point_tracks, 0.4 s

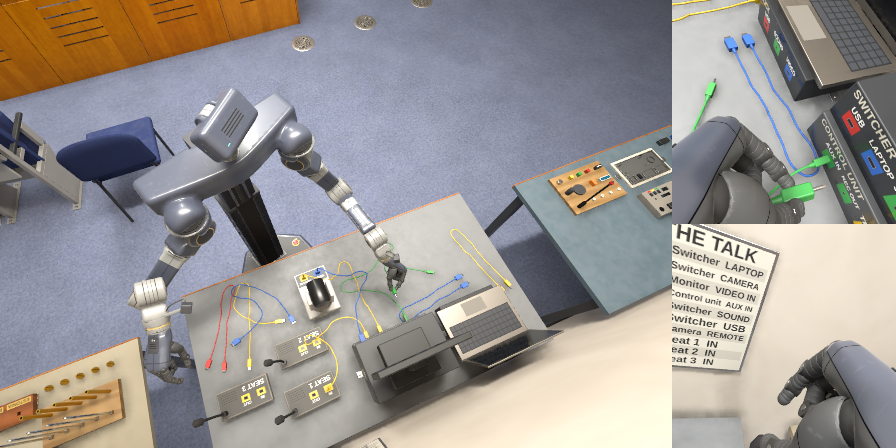R -413 398 919, 30 71 64, -12 70 -71, 16, tips 15 25 124, 15 69 125, 6 43 74, -10 40 66, -21 39 59. L 226 249 1329, -12 95 30, -89 3 -45, 2, tips 16 -35 124, 16 -58 125, 6 -45 63, -10 -43 56, -22 -42 51. Base. Camera 1477, 0 -43 -90
0: (154.0, 349.4, 0.842)
1: (185.3, 363.4, 0.932)
2: (179.4, 377.0, 0.906)
3: (0.015, 0.025, 0.124)
4: (0.015, 0.069, 0.125)
5: (0.006, 0.043, 0.074)
6: (-0.010, 0.040, 0.066)
7: (-0.021, 0.039, 0.059)
10: (398.3, 258.4, 1.293)
11: (390.6, 286.8, 1.324)
12: (395.1, 286.2, 1.333)
13: (0.016, -0.035, 0.124)
14: (0.016, -0.058, 0.125)
15: (0.006, -0.045, 0.063)
16: (-0.010, -0.043, 0.056)
17: (-0.022, -0.042, 0.051)
base: (0.000, 0.000, 0.000)

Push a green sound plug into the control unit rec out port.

0: (154.0, 349.5, 0.842)
1: (185.4, 363.4, 0.932)
2: (179.3, 377.1, 0.906)
5: (0.006, 0.043, 0.075)
6: (-0.010, 0.041, 0.066)
10: (389.9, 279.5, 1.344)
11: (384.7, 305.7, 1.382)
12: (388.6, 304.5, 1.392)
13: (0.018, -0.049, 0.120)
14: (0.018, -0.045, 0.121)
16: (-0.011, -0.043, 0.056)
17: (-0.021, -0.041, 0.051)
